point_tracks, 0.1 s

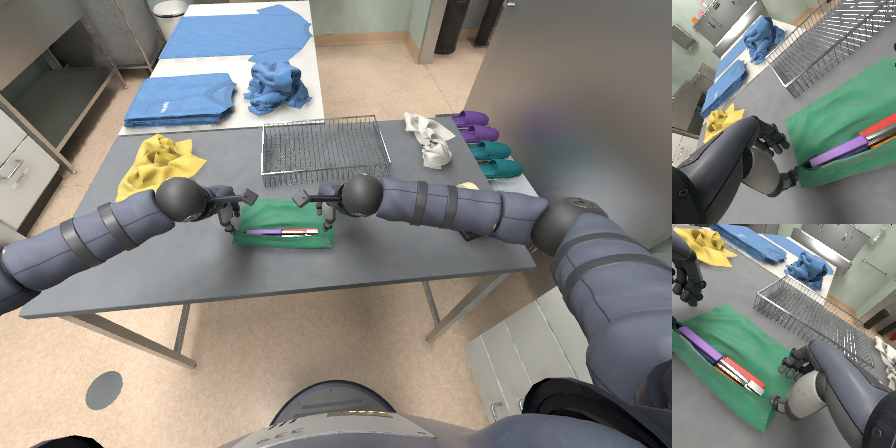R -29 -13 690, -20 61 77, -21 -79 57, 33, tips 15 23 124, 21 71 125, 4 71 126, -13 72 122, -28 73 109. L -247 -7 679, 0 60 80, 11 80 -60, 33, tips 15 -23 124, 21 -71 125, 4 -71 125, -12 -72 122, -28 -74 110. Base. Head -6 54. Camera 1437, 0 -58 -81
0: (332.7, 182.4, 0.597)
1: (325.1, 226.5, 0.675)
2: (321.1, 209.3, 0.705)
3: (0.015, 0.023, 0.124)
4: (0.021, 0.071, 0.125)
5: (0.004, 0.071, 0.126)
6: (-0.013, 0.072, 0.122)
7: (-0.028, 0.073, 0.109)
10: (215.0, 184.7, 0.583)
11: (230.7, 229.1, 0.663)
12: (233.2, 211.5, 0.695)
13: (0.015, -0.023, 0.124)
14: (0.021, -0.071, 0.125)
15: (0.004, -0.071, 0.125)
16: (-0.012, -0.072, 0.122)
17: (-0.028, -0.074, 0.110)
base: (0.000, 0.000, 0.000)
head: (-0.102, 0.948)

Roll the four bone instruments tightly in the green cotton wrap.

0: (333.0, 178.0, 0.590)
1: (325.4, 223.2, 0.667)
2: (321.3, 205.8, 0.698)
3: (0.015, 0.022, 0.124)
5: (0.004, 0.071, 0.125)
7: (-0.028, 0.074, 0.109)
10: (213.1, 179.8, 0.576)
11: (228.9, 225.5, 0.656)
12: (231.9, 207.6, 0.688)
13: (0.015, -0.022, 0.124)
14: (0.021, -0.072, 0.125)
15: (0.004, -0.072, 0.125)
head: (-0.105, 0.947)
